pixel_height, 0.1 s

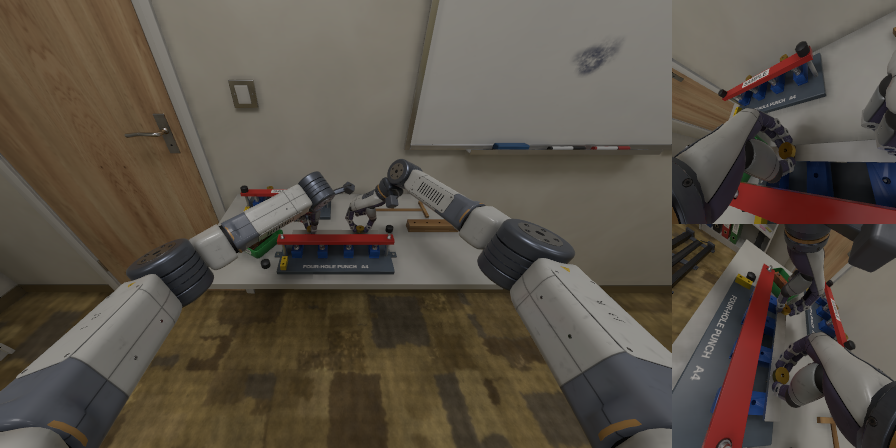R 79 470 578, 0 100 0, -95 0 30, 20, tips 15 29 124, 23 63 125, 7 65 125, -10 43 56, -22 42 51. L -80 471 578, 0 100 0, 44 0 -90, 19, tips 15 -30 124, 24 -64 125, 6 -64 125, -10 -43 56, -22 -41 51. Base. Head 0 38. Camera 528, 0 62 79, 100 0 0

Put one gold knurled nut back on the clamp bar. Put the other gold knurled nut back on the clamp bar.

R359227058500539499484t502520493i499492497m499490496r500500500l500500500 L310227056500539500484t503474490i498514495m499513495r500500500l501501500 B500500500
